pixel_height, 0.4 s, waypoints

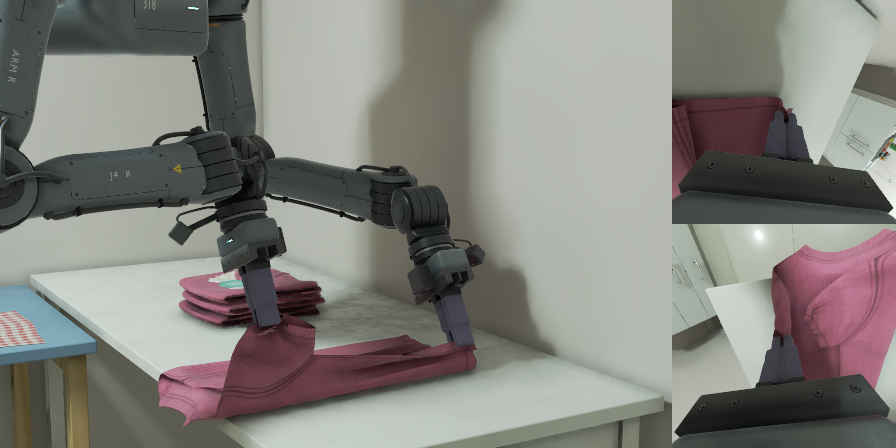R -92 324 1342, 24 93 -27, -47 36 80, 3. L 178 390 1477, 26 85 -47, 41 -53 -74, 4. Base. Camera 437, 0 15 99, 100 0 0

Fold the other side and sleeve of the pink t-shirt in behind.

R251324093483492491501 L453339042483500491501 B500500500
